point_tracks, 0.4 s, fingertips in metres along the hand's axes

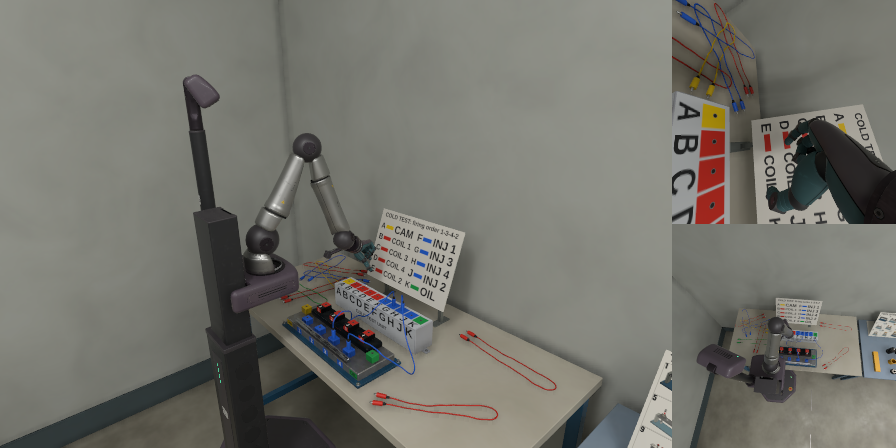R 138 160 1682, 56 74 37, 5 -48 87, 46, tips 14 5 121, 15 88 122, 6 44 74, -10 40 66, -21 39 60. Base. Camera 903, -4 -95 -32
0: (353.0, 241.0, 1.637)
1: (369.1, 267.1, 1.653)
2: (368.8, 257.9, 1.710)
3 thumb: (0.014, 0.005, 0.121)
4 index: (0.015, 0.088, 0.122)
5 middle: (0.006, 0.044, 0.074)
6 ring: (-0.010, 0.040, 0.066)
7 little: (-0.021, 0.039, 0.060)
base: (0.000, 0.000, 0.000)

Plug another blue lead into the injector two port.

0: (347.0, 239.9, 1.698)
1: (358.5, 267.0, 1.717)
2: (355.9, 259.5, 1.777)
5 middle: (0.006, 0.044, 0.073)
6 ring: (-0.010, 0.040, 0.065)
